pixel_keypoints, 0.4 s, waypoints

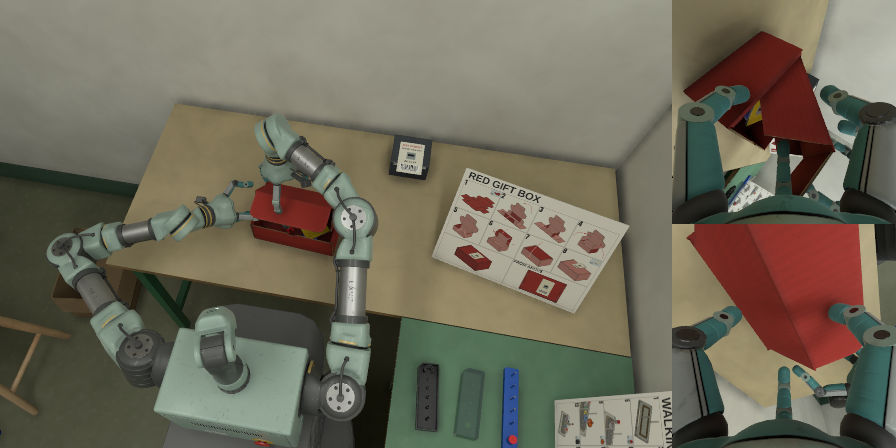R -143 -93 1418, 0 49 87, -93 31 -17, 106, tips 0 -60 147, 55 30 145, -52 30 146. L -232 -58 1483, 67 -23 70, -23 -97 -10, 90, tips 0 53 146, 45 -25 147, -47 -28 147. Base. Camera 2163, 0 -48 -88

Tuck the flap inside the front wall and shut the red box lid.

R443410502468438501426458503t500499500i492500502m499500500 L382481500412437500422498500t500501500i503499500m494499499 B500500500
